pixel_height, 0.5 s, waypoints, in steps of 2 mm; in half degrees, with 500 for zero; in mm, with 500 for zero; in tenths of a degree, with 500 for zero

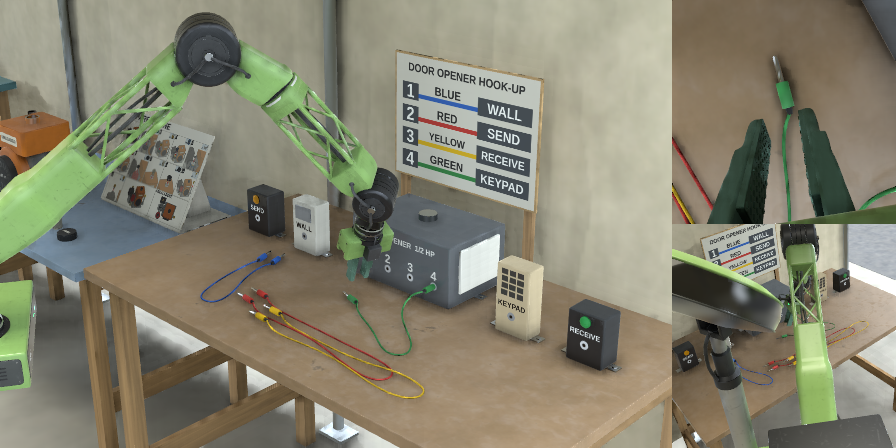R 27 1008 2160, -17 93 33, 89 0 46, 24. Base. Camera 1880, -1 38 93, 100 2 0

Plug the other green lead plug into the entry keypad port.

R352301400500497500500 B500500500
